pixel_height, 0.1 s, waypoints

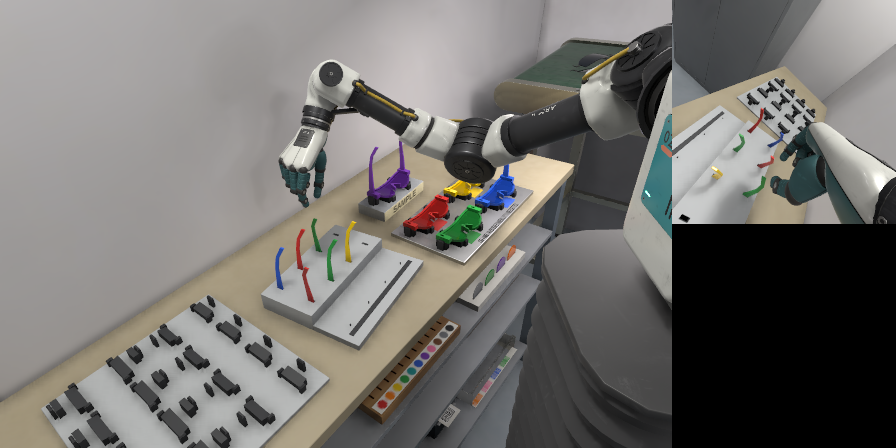R -94 500 834, -2 100 -3, -54 -4 -84, 14, tips 15 27 124, 15 67 126, 6 44 74, -10 40 66, -21 39 59. Base. Camera 697, -5 56 82, 100 9 0

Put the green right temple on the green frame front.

R312205170500499500499t500500500i499501499m500499501l500500498 B500500500
